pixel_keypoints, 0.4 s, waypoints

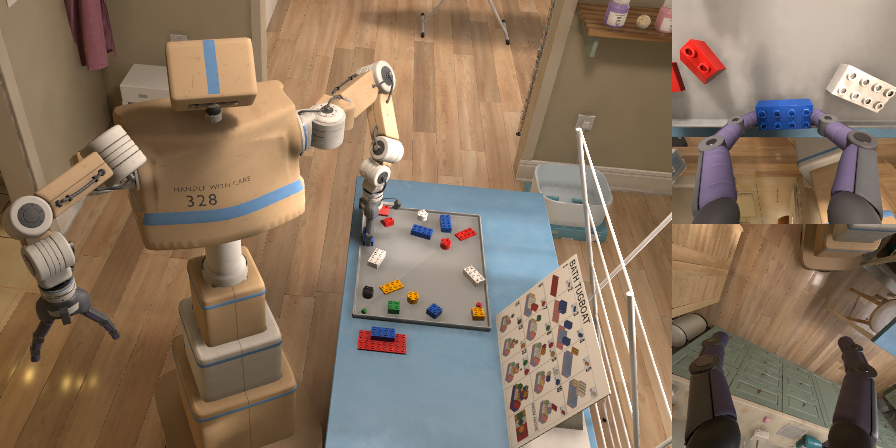R -499 231 1317, -5 75 66, 92 -23 33, 126, tips 0 -74 146, 0 74 147. L 99 30 2094, -5 75 66, -4 65 -75, 57, tips 0 38 146, 0 -36 146. Base. Camera 1431, 5 -75 -66

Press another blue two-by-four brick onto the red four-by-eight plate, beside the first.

R228615500i500500500 L542465475540522479537502474t500485497i500523495
